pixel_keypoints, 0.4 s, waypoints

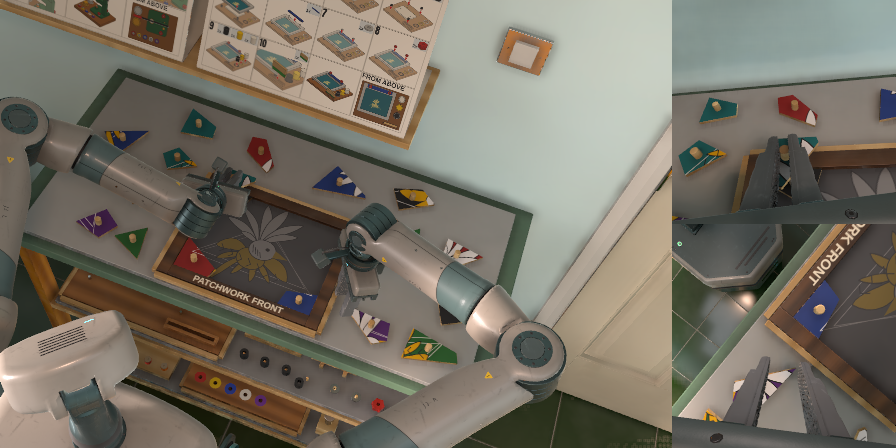R 16 151 1548, -18 55 82, -20 -83 52, 36. L -220 -104 1690, 14 -34 93, 96 26 -5, 12. Base. Camera 1451, 10 -55 -83

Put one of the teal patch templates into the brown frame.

R547596508538658508536620509 L405486485423460486414456486 B500500500
